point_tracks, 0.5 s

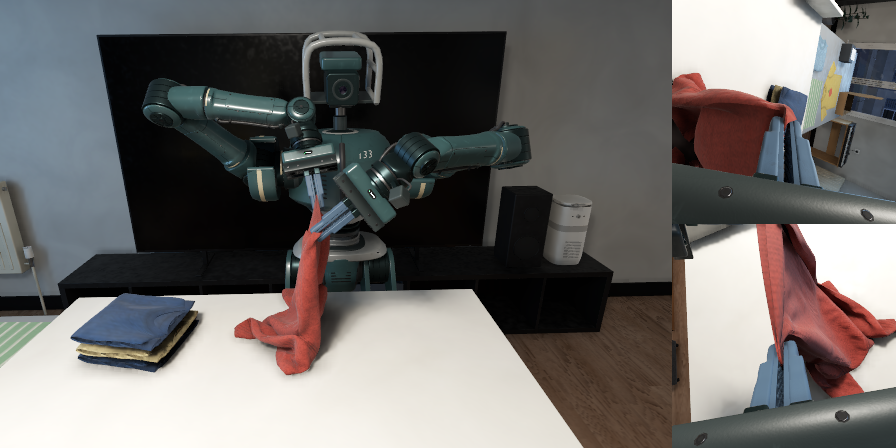R -37 -41 852, 19 95 -25, -98 19 -1, 3. L -28 13 700, -78 62 2, -61 -77 -20, 4. Base. Camera 1373, -1 -94 -33
0: (307.2, 150.5, 0.882)
1: (322.4, 202.2, 0.853)
2: (311.7, 204.2, 0.852)
10: (374.3, 186.9, 0.697)
11: (314.4, 225.6, 0.697)
12: (323.1, 236.2, 0.702)
base: (0.000, 0.000, 0.000)

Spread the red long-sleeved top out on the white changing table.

0: (322.4, 168.7, 0.895)
1: (339.2, 219.4, 0.862)
2: (329.7, 221.5, 0.862)
10: (394.0, 207.5, 0.704)
11: (336.2, 247.9, 0.707)
12: (343.5, 256.4, 0.711)
